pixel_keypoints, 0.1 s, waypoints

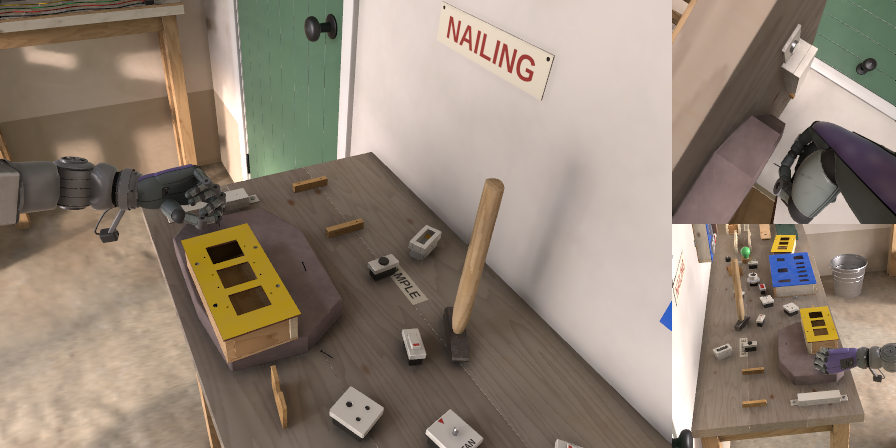R -183 -6 862, 82 49 -29, 53 -47 70, 0, tips 18 44 104, 20 53 103, 6 35 92, -8 30 72, -17 29 65. Base. Camera 601, 3 -79 -62

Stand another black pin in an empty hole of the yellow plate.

R330439499381498499389488499t500505498i501495497m500501502r500500499l501500501 B500500500
